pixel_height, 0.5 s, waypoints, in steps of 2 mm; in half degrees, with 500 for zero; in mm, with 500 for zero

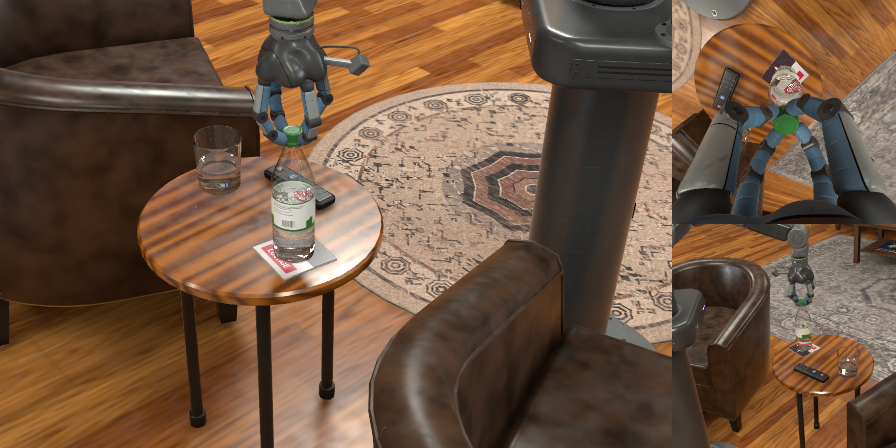R -49 714 1252, 0 100 0, -86 0 -51, 24, tips 0 -19 146, 21 -6 145, 7 21 145, -18 6 144. Camera 1433, 1 57 82, 100 -2 0

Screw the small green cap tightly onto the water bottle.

R291130360500485500486t499513494i481505492m496481492r515495493
